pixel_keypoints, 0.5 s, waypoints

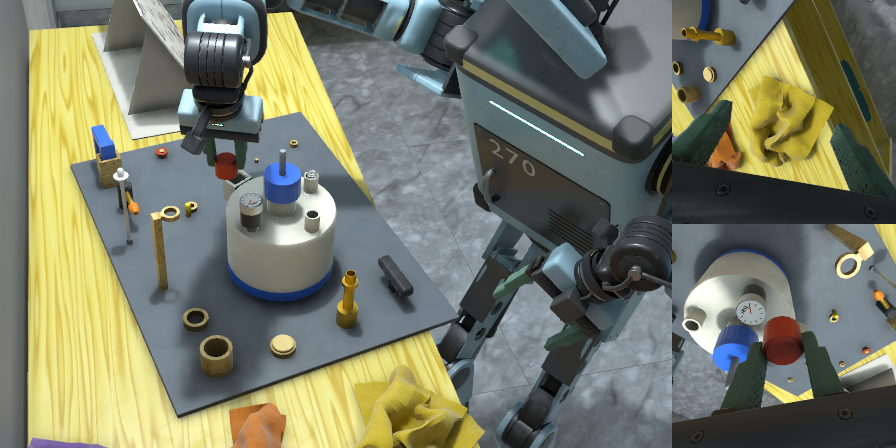R -163 -98 1314, -3 55 83, -99 -11 4, 33. L 262 126 1202, -51 44 74, 71 70 7, 90. Base. Camera 1911, 6 -74 -67

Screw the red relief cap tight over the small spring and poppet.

R441254533459344525449337530 L753584500718677500662593500 B500500500
